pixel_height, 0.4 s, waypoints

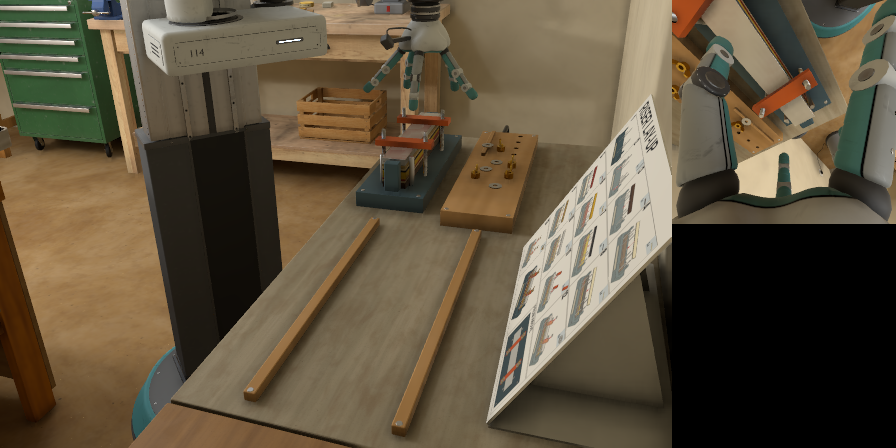R 168 366 1364, -1 100 0, 34 0 94, 158, tips 0 -91 147, 111 -36 131, 53 72 147, -52 72 147, -108 -35 133. Camera 491, -2 44 90, 100 5 0

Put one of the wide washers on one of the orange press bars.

R425092124500516500483t500515500i501500499m493491500r507490500l496499496
